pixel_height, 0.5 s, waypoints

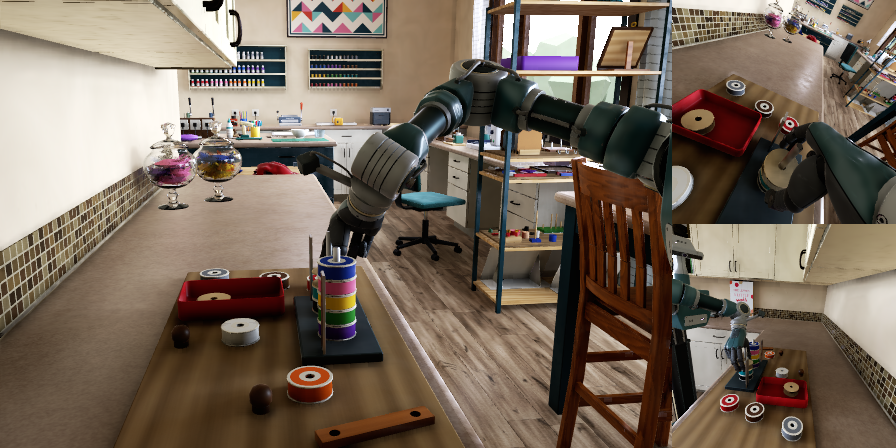R -10 278 882, -27 96 -3, -8 0 100, 62, tips 15 8 125, 24 86 126, 6 84 125, -10 40 66, -22 39 59. Base. Camera 366, 0 22 98, 100 0 0

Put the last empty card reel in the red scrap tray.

R329272088500500500485t500507500i500493500m500490500r500500499l500500500
